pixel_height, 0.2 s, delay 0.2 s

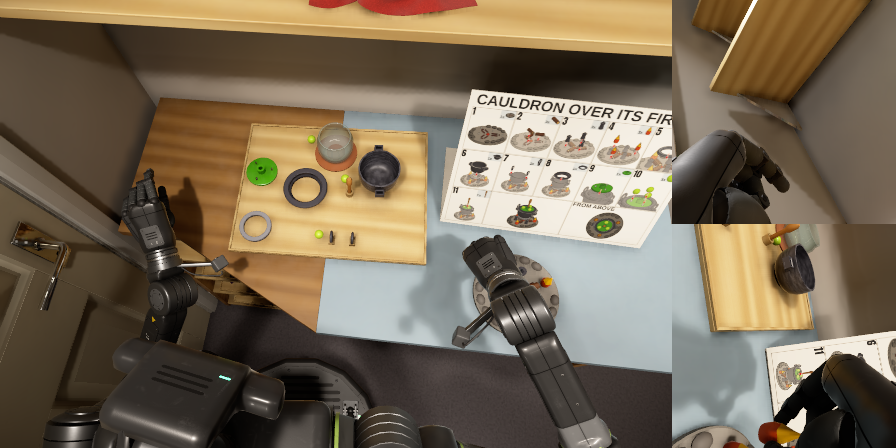R 259 840 250, 41 88 24, -50 0 86, 5, tips 15 32 124, 16 59 125, 7 45 63, -10 43 56, -22 42 51. L -388 773 405, -25 24 94, 9 97 -23, 22, tips 15 -21 124, 15 -72 125, 7 -43 74, -10 -40 66, -22 -39 60. Base. Camera 927, -4 93 37, 100 4 0

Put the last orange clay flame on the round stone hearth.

R516310079500479500495t502511497i502490497r500500500l500500500 L155182155500500500501t500499500i500500500m500500500r500500499l501500499 B500500500
